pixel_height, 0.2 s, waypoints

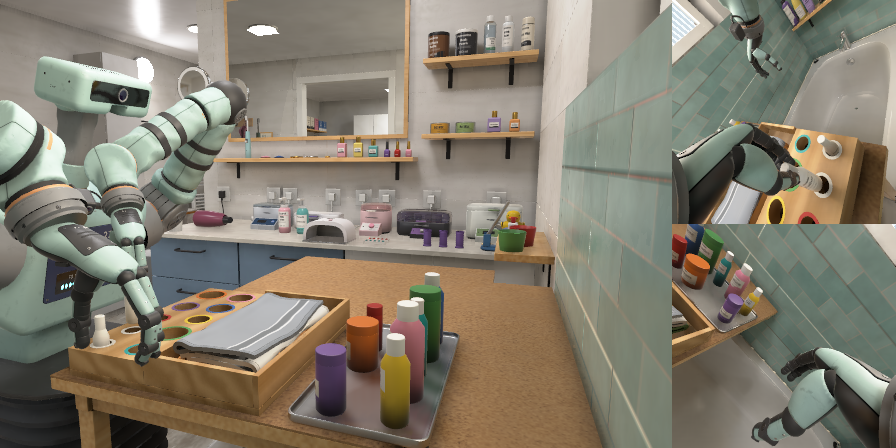R -205 165 407, 0 100 0, 94 0 -33, 66, tips 13 0 104, 18 78 105, 3 78 105. L -323 184 700, 0 100 0, -65 0 76, 6, tips 12 -30 105, 17 -49 105, 4 -48 105. Base. Camera 307, 0 14 99, 100 0 0

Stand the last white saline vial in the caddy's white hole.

R114341142500500500499t500500500i500499500m500499500 L129283117500500500494t502486495i499511496m500504498 B500500500
